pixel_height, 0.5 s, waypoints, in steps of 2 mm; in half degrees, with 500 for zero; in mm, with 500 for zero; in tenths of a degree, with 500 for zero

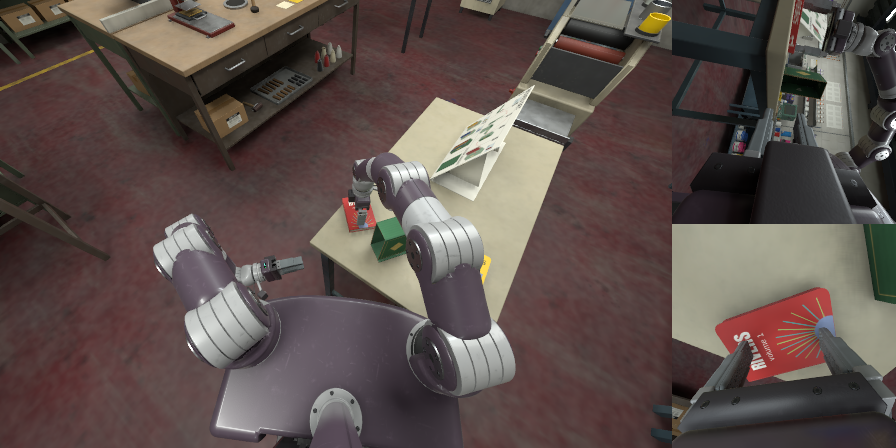R 90 795 530, 1 100 0, 4 0 -100, 93. L -125 817 327, 97 0 24, 0 -100 0, 31. Base. Camera 1627, 0 86 51, 100 0 0

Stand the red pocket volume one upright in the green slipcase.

R349223411498461500501 L299262405500500500500 B500500500
